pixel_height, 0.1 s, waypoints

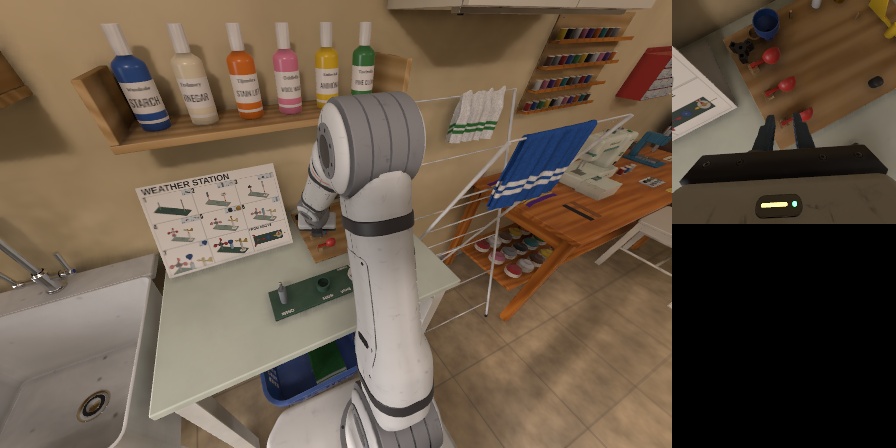R -57 559 616, 0 87 50, 100 0 1, 25. Base. Camera 660, 0 65 76, 100 0 0

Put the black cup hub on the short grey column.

R313223100493464499500 B500500499
